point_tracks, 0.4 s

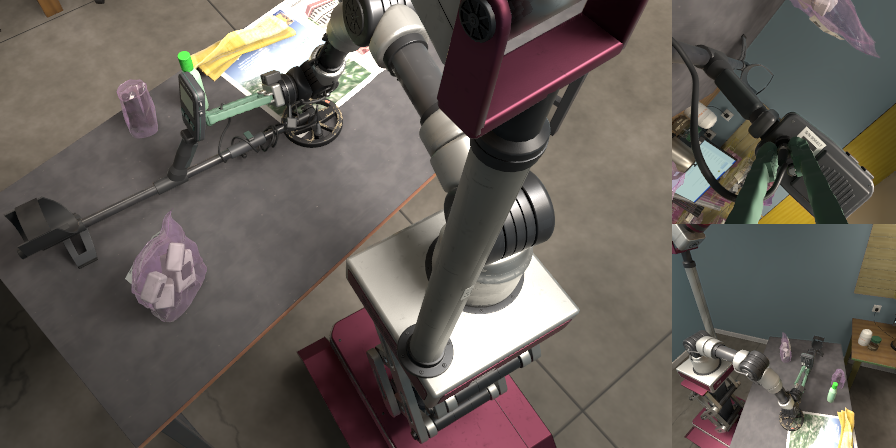R -260 -222 1219, -85 40 -35, 48 31 -82, 11. Camera 1142, 0 -48 -88
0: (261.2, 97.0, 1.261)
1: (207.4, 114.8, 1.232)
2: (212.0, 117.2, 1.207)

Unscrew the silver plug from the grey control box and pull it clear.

0: (262.5, 96.7, 1.262)
1: (207.7, 113.9, 1.239)
2: (214.5, 117.4, 1.202)
